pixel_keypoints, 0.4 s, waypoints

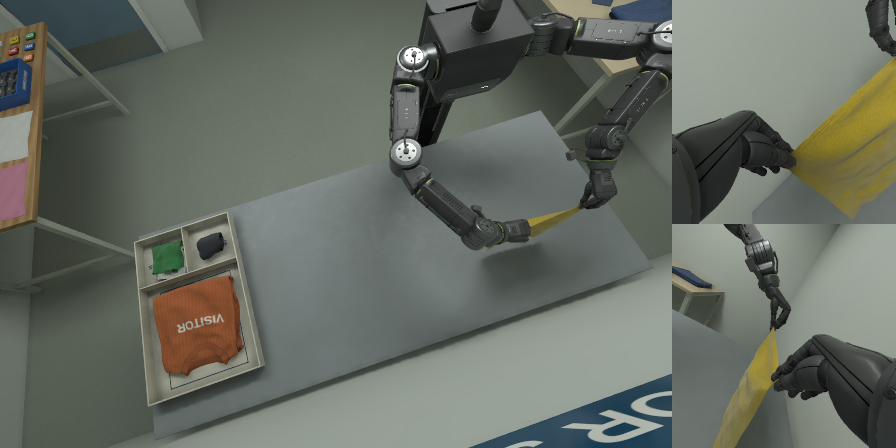R 546 15 921, 47 12 87, 87 -21 -44, 0, tips 10 36 105, 19 42 105, 3 45 108, -11 38 102, -23 40 92. L 760 -57 928, 4 60 80, -11 -79 60, 0, tips 13 -35 106, 18 -42 105, 4 -39 106, -11 -38 103, -24 -40 92. Base. Camera 1187, -7 -35 -93

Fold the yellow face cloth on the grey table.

R679498499673506499680504499t504517495i498492497m501491496l500500500 L772428500742464503747475497t501484494i499509496m500505497r500500500l500500500 B470553500
